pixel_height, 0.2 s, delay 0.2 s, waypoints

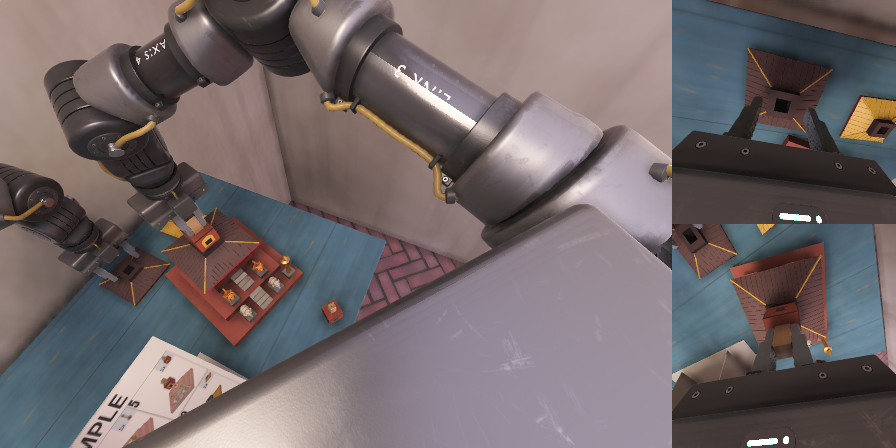R -281 497 307, 0 100 0, 63 0 78, 20. L -516 659 294, 0 100 0, 44 0 90, 58. Base. Camera 717, 0 85 53, 100 0 0

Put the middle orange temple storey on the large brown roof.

R196227206500500500490 L121264059500501500500 B500500500
